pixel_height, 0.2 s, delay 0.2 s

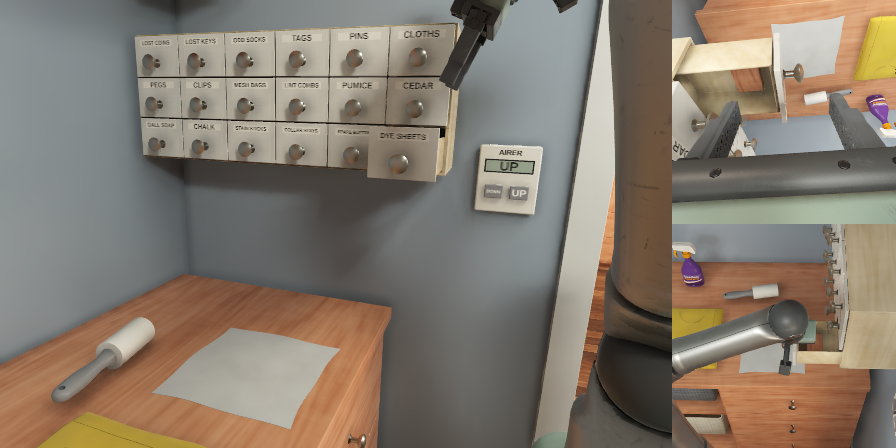R 168 -63 667, -37 92 13, -32 0 -95, 80. Camera 433, 1 23 97, 100 -3 0

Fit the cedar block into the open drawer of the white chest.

done
